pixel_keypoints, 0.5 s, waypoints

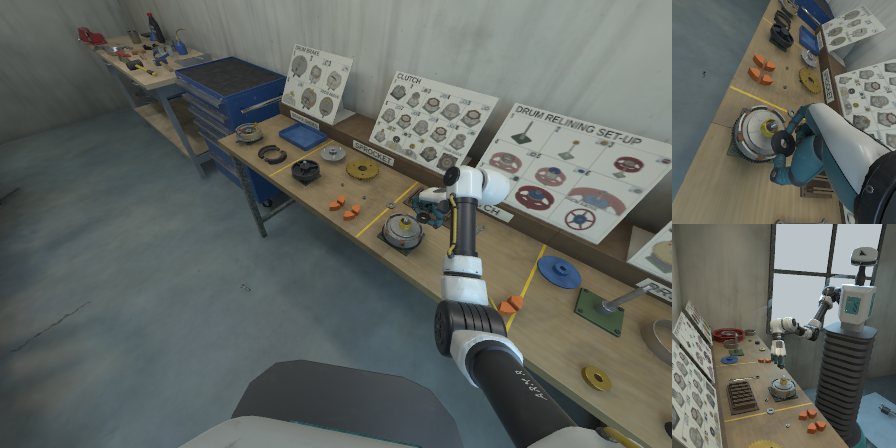R 269 -14 742, 0 66 75, -52 -64 56, 22, tips 17 21 107, 17 72 107, 7 45 63, -10 42 56, -22 42 51. Base. Camera 678, 0 -66 -75

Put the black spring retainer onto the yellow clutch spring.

R581443555574489557568482543t501506499i501495498m500500500r500501499l500501500
